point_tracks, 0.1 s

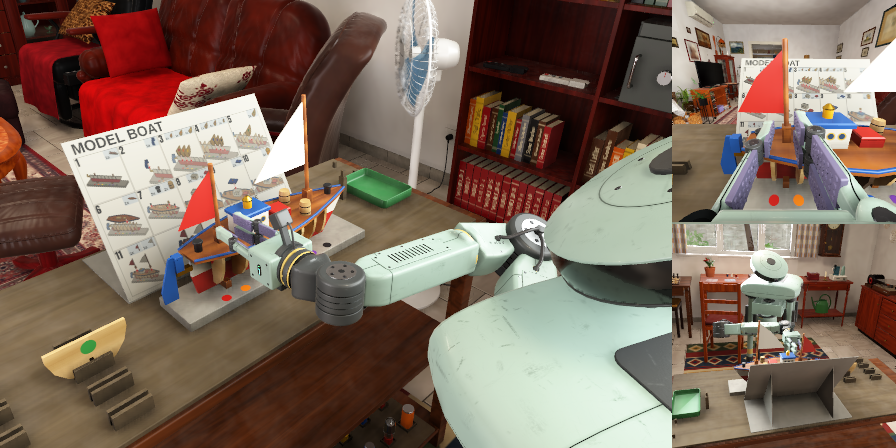R -169 12 920, -71 -34 61, 70 -35 62, 24. Base. Camera 653, 2 -86 -51
0: (280.1, 257.7, 0.847)
1: (221.8, 235.2, 0.907)
2: (243.6, 225.6, 0.934)
base: (0.000, 0.000, 0.000)

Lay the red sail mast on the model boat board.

0: (280.3, 263.3, 0.852)
1: (222.4, 240.6, 0.912)
2: (244.0, 230.9, 0.939)
